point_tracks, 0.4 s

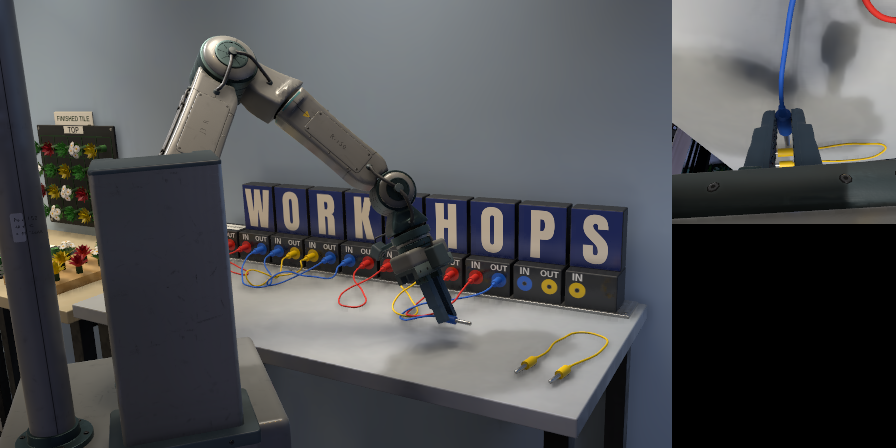R 185 152 1214, 39 92 -9, 65 -21 74, 13. Base. Camera 1371, -5 -97 -23
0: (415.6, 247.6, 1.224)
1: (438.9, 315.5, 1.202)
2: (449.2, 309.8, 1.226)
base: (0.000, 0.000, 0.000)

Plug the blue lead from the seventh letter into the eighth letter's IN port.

0: (440.7, 235.1, 1.223)
1: (474.6, 294.9, 1.236)
2: (472.9, 291.0, 1.255)
